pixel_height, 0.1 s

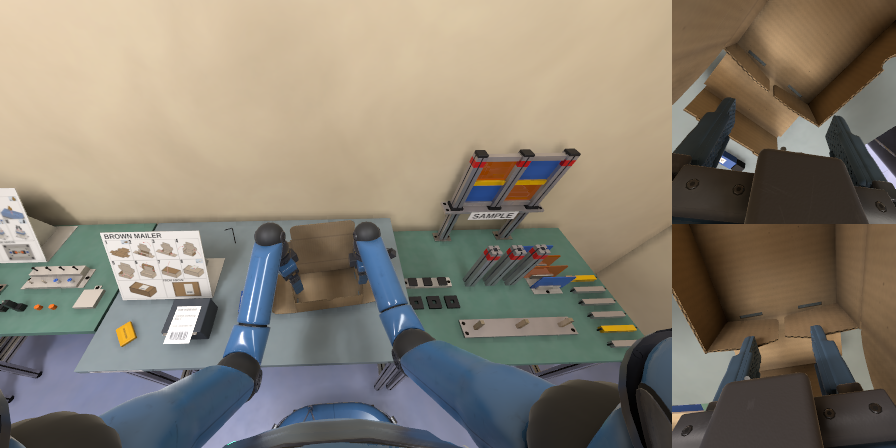R 88 789 452, 0 100 1, -14 -1 99, 53. L -150 741 405, 10 100 -1, 64 -7 -77, 94. Base. Camera 870, 0 76 66, 100 0 0

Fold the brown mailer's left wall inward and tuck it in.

R360274070499500500501 L280274131499483499500
